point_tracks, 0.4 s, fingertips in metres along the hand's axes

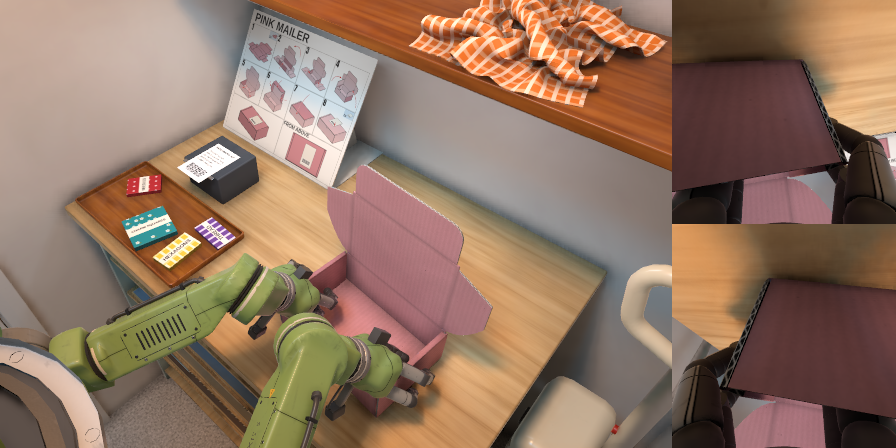R 105 234 817, 54 32 78, -67 -38 63, 28, tips 18 -32 145, 18 12 144, -18 9 144, -18 -34 146. L -36 128 921, 34 16 93, -70 -61 37, 28, tips 18 31 145, 18 -12 146, -18 -12 145, -18 32 146. Base. Camera 1580, 0 -70 -71
0: (363.2, 362.1, 0.724)
1: (412.7, 378.9, 0.802)
2: (389.8, 361.8, 0.832)
3 thumb: (0.018, -0.032, 0.145)
4 index: (0.018, 0.012, 0.144)
5 middle: (-0.018, 0.009, 0.144)
6 ring: (-0.018, -0.034, 0.146)
10: (286.3, 291.5, 0.810)
11: (305.9, 285.4, 0.930)
12: (324.2, 303.1, 0.913)
13 thumb: (0.018, 0.031, 0.145)
14 index: (0.018, -0.012, 0.146)
15 middle: (-0.018, -0.012, 0.145)
16 ring: (-0.018, 0.032, 0.146)
base: (0.000, 0.000, 0.000)

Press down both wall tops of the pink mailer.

0: (378.7, 348.9, 0.699)
1: (421.8, 378.1, 0.778)
2: (390.4, 353.3, 0.815)
3 thumb: (0.018, -0.030, 0.147)
4 index: (0.018, 0.029, 0.146)
5 middle: (-0.018, 0.028, 0.146)
6 ring: (-0.018, -0.031, 0.146)
10: (286.1, 267.7, 0.800)
11: (299.6, 272.7, 0.922)
12: (324.7, 296.2, 0.894)
13 thumb: (0.018, 0.031, 0.147)
14 index: (0.018, -0.031, 0.147)
15 middle: (-0.018, -0.029, 0.146)
16 ring: (-0.018, 0.032, 0.147)
